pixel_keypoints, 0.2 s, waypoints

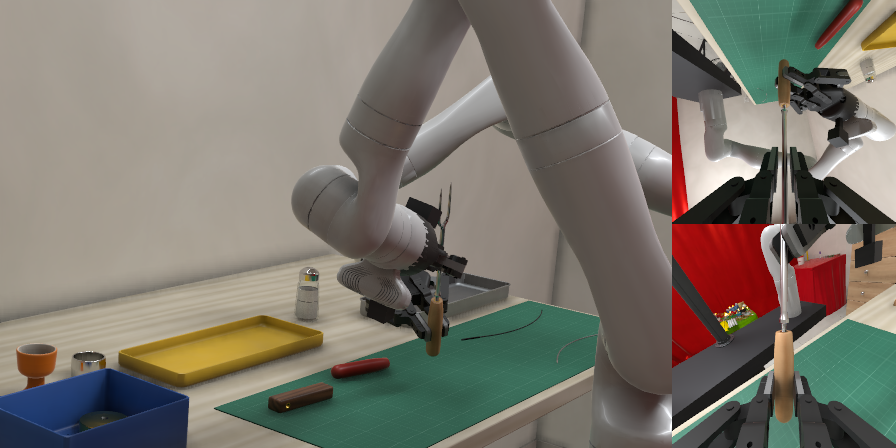R 127 134 1526, 39 57 -72, -92 24 -31, 18. L 125 44 1416, 39 19 90, -83 -35 43, 13. Camera 501, 7 -98 -18

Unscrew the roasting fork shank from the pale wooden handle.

R554566500598642498585648501 L555520504585540502605557500
